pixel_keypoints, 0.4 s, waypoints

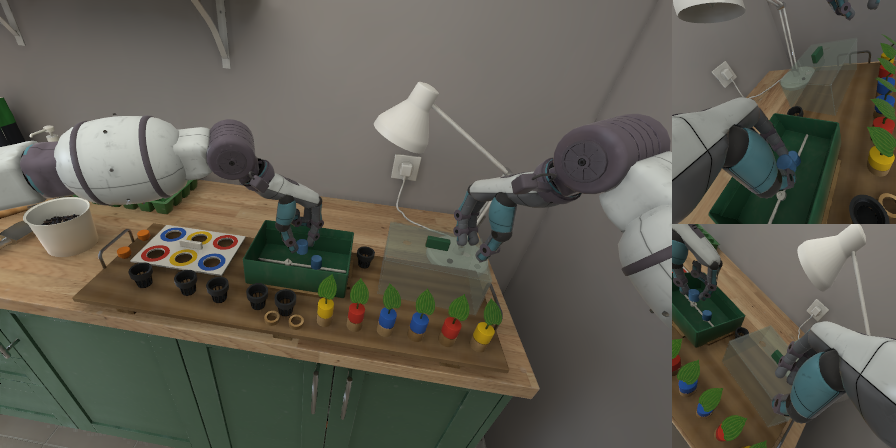R 256 37 592, -8 83 56, -21 -56 80, 25, tips 21 35 153, 34 81 154, 9 81 154. L -76 39 721, 2 89 46, -79 29 -54, 9, tips 22 -37 153, 24 -78 155, 9 -56 78. Base. Camera 1488, 8 -82 -56

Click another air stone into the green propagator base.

R662441500644538503632518496t500500500i500500500m500500500 L445462553448534555455528549t501493499i501506498m500500500 B500500500
